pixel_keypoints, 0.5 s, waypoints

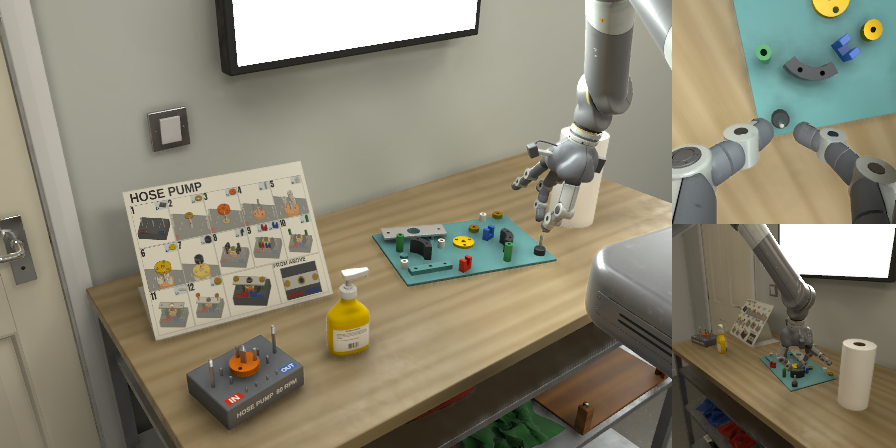R 439 -16 1343, -25 84 48, -6 -51 86, 17, tips 0 -22 176, 30 119 162, 0 19 178, -30 125 157. Base. Camera 1535, -1 -89 -46

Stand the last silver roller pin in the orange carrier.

R708416496710498502703484502t500500500i500506494m500500500r500500500 B500500500
